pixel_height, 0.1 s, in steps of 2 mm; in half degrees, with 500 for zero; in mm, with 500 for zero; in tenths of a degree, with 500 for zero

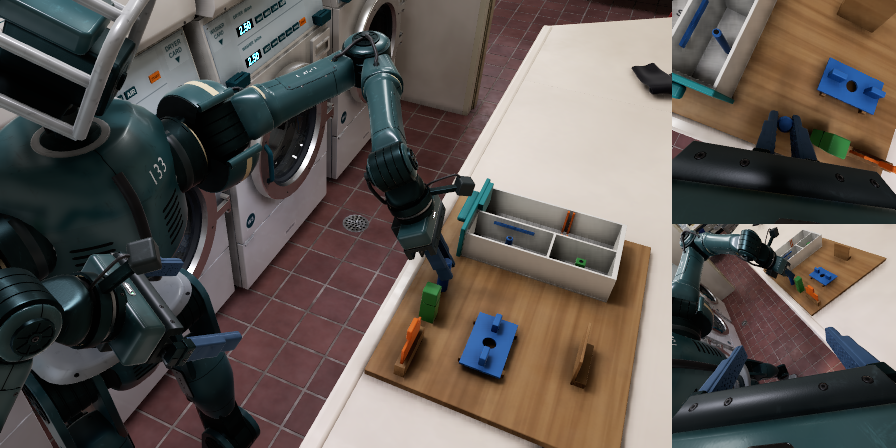R -147 517 462, 55 59 59, 64 16 -75, 110. L 187 716 721, 47 87 -12, -26 1 -97, 18. Base. Camera 1823, 1 65 76, 100 -1 0

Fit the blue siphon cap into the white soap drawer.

R197302653 L445262559500500500483 B500500500
